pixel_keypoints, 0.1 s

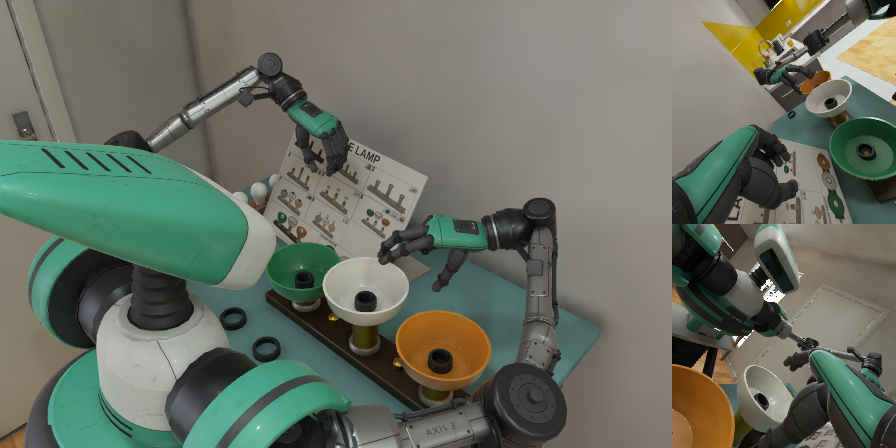R 129 81 936, -58 63 51, -81 -47 -35, 96, tips 15 -12 123, 23 106 124, 6 106 126, -10 40 67, -21 38 60. L -29 -116 1132, 14 86 50, -80 -19 56, 27, tips 15 -25 125, 21 -68 125, 4 -67 125, -13 -68 122, -27 -71 109. Base. Camera 823, -1 -82 -57

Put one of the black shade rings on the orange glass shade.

R630507498605592496561554511t500514502i500484502m500489500r500501500l500500500 L476332500477412498493417501t500500500i500499500m500500500r500499500l500500500 B500500500
